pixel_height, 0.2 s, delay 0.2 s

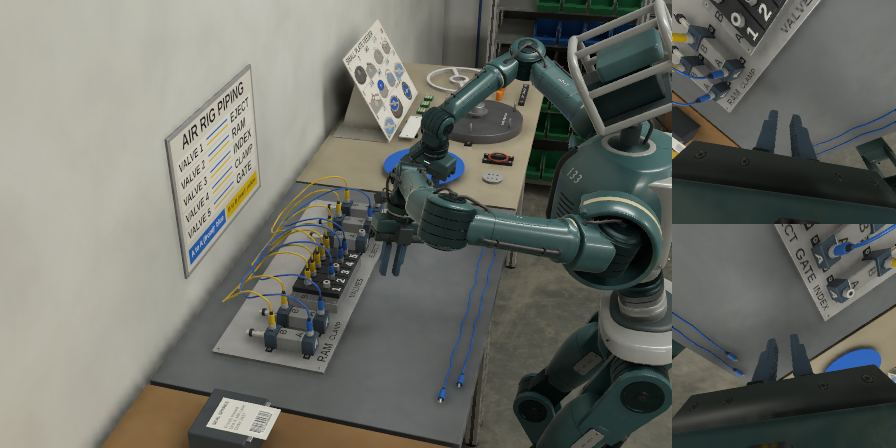R 206 993 1780, -6 98 20, -77 -17 62, 19. L 91 990 1433, -19 96 -18, 95 23 23, 19. Base. Camera 1129, -1 52 85, 100 2 0

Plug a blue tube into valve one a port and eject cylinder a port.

R445191137524489480500 L404287141470517491500 B500500500
